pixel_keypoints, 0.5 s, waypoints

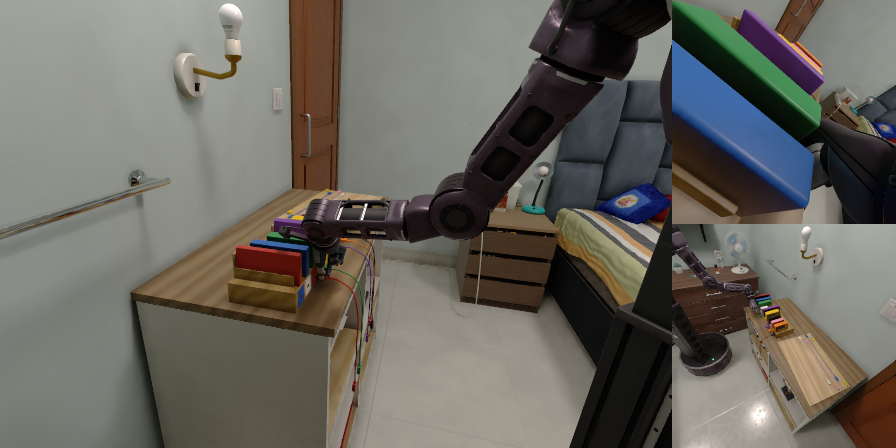R -31 120 840, -8 93 35, 26 -32 91, 10, tips 13 28 104, 21 51 105, 5 52 105, -9 36 47, -18 35 42. Base. Camera 1214, 3 -94 -34

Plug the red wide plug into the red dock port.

R485503499479575505482570494t506527487i497486494m499488494r500500500l500500500 B500500500
